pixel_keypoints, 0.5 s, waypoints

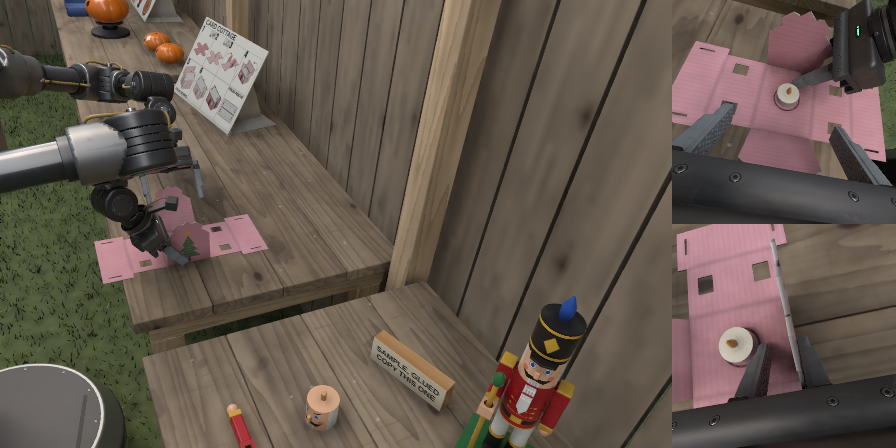R -361 71 1238, 44 56 70, 45 54 -71, 31. L -389 -63 1299, 24 96 -10, -89 18 -41, 110. Base. Camera 819, 10 -81 -57

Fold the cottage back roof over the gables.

R310504504342537505348559501 L370390535361463541400454530 B500500500
